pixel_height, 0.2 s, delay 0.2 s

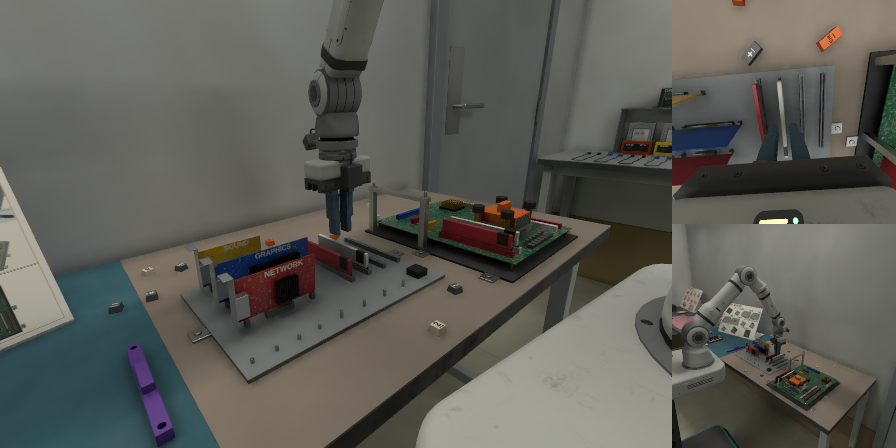R 1 198 582, 1 100 0, 77 -1 64, 16. Base. Camera 268, -1 32 95, 100 3 0

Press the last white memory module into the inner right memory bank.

R340226068500500500500 B500500500
